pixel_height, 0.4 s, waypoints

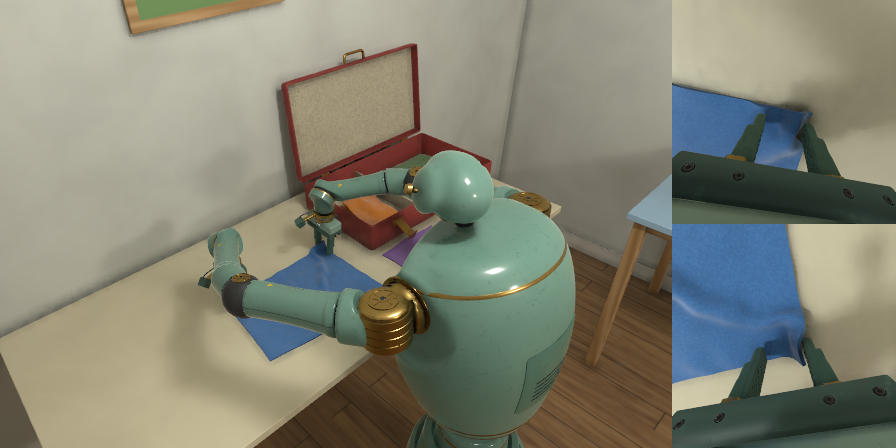R -80 1004 1307, -5 100 7, -68 -9 73, 45. L -335 1005 1070, -6 100 5, -61 -7 79, 45. Base. Camera 1037, -2 57 82, 100 4 0

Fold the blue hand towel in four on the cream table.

R323242046 L232296044
